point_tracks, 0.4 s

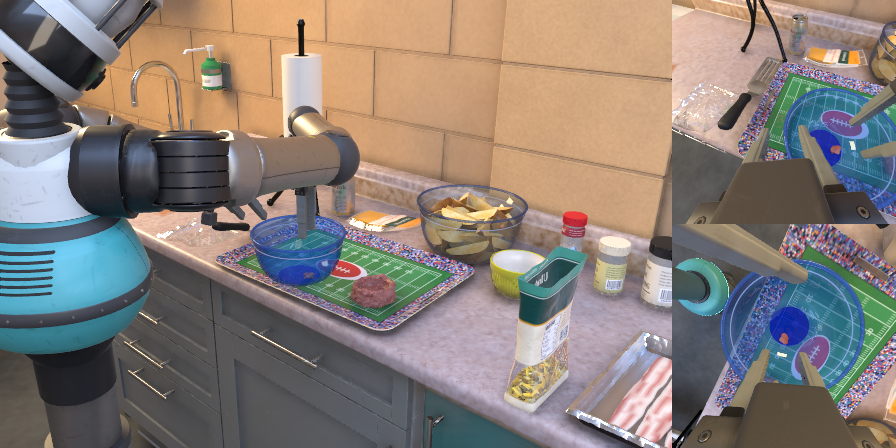R -62 10 1384, 0 93 37, 31 -35 88, 42. L -184 -21 1414, 29 41 87, 95 1 -32, 42. Camera 650, 0 -93 -37
0: (305.0, 173.8, 1.340)
1: (300.7, 232.8, 1.356)
2: (310.9, 222.6, 1.411)
10: (226.9, 188.3, 1.310)
11: (263.5, 213.5, 1.404)
12: (237.8, 213.2, 1.424)

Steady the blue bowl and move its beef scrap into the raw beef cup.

0: (305.8, 198.8, 1.360)
1: (301.6, 256.7, 1.377)
2: (311.6, 245.7, 1.432)
10: (231.1, 200.9, 1.332)
11: (266.9, 224.7, 1.426)
12: (241.5, 224.4, 1.446)
